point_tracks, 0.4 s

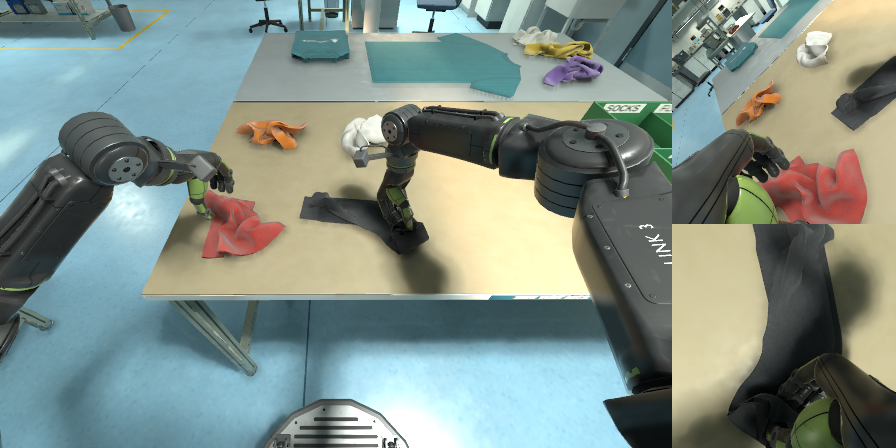R 154 2 648, 40 91 11, -36 5 93, 17, tips 14 30 124, 21 62 125, 4 62 125, -12 62 122, -28 64 109. L -227 -46 542, 0 61 79, -22 78 -59, 54, tips 15 -12 124, 21 -81 125, 4 -81 125, -13 -82 122, -28 -84 109. Base. Head 0 50. Camera 1334, 0 -64 -77
0: (382.1, 175.4, 0.635)
1: (406.9, 223.4, 0.631)
2: (397.6, 224.1, 0.665)
3: (0.014, 0.030, 0.124)
4: (0.021, 0.062, 0.125)
5: (0.004, 0.062, 0.125)
6: (-0.012, 0.062, 0.122)
7: (-0.028, 0.064, 0.109)
10: (191.2, 147.8, 0.446)
11: (207.4, 213.6, 0.520)
12: (225.5, 185.5, 0.564)
13: (0.015, -0.012, 0.124)
14: (0.021, -0.081, 0.125)
15: (0.004, -0.081, 0.125)
16: (-0.013, -0.082, 0.122)
17: (-0.028, -0.084, 0.109)
base: (0.000, 0.000, 0.000)
head: (0.001, 0.872)

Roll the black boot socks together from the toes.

0: (383.2, 174.9, 0.631)
1: (409.4, 223.2, 0.623)
2: (397.6, 224.1, 0.665)
3: (0.015, 0.027, 0.124)
4: (0.021, 0.067, 0.125)
5: (0.004, 0.068, 0.125)
6: (-0.012, 0.068, 0.122)
7: (-0.028, 0.070, 0.109)
10: (191.4, 147.8, 0.447)
11: (207.3, 213.7, 0.520)
12: (225.5, 185.4, 0.564)
15: (0.004, -0.082, 0.125)
